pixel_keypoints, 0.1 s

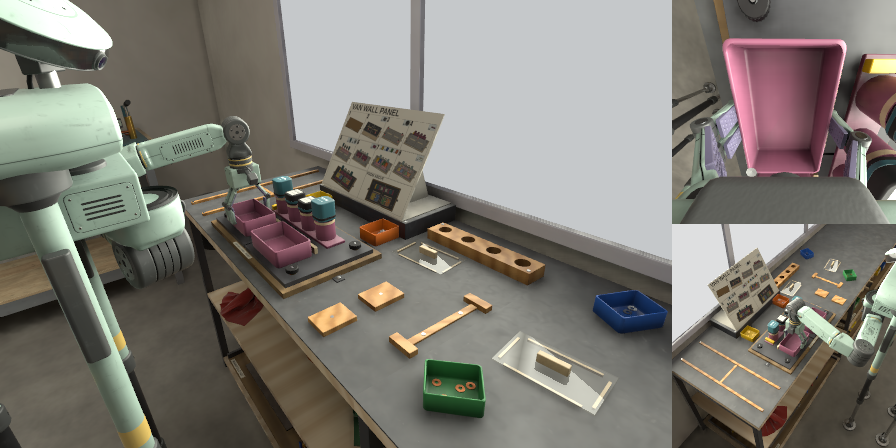R -253 -29 1178, 7 91 42, 84 -28 47, 97. Base. Camera 514, -7 -91 -42

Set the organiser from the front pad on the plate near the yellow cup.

R407428502397493503431479500 B500500500
